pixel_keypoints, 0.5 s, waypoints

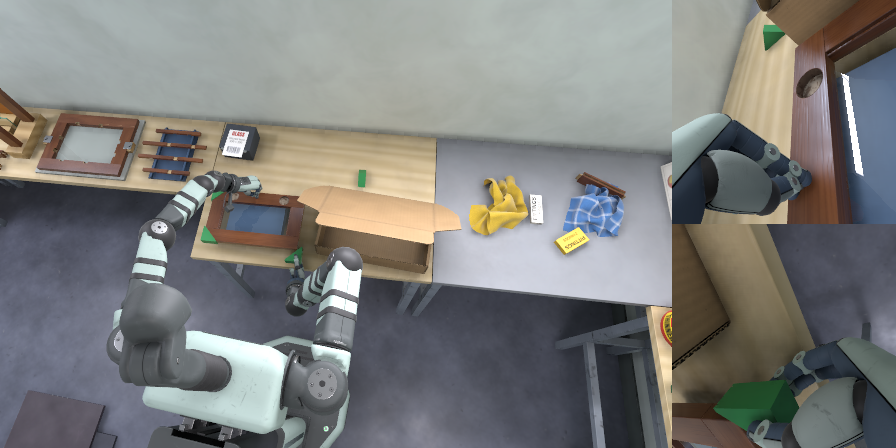R -134 122 1420, -18 -90 39, 4 39 92, 22, tips 13 20 104, 20 54 105, 6 54 106, -9 36 47. L -287 -105 1497, 6 36 93, -88 46 -12, 0, tips 14 -41 102, 20 -38 104, 5 -38 103, -8 -36 48. Base. Camera 1397, -4 -38 -92

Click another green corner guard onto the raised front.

R466595504460544509461547499t502524492i498487495m499489496r500500500 L412436509418461508423458508t501488495i498505498m499504498r500501500 B500500500
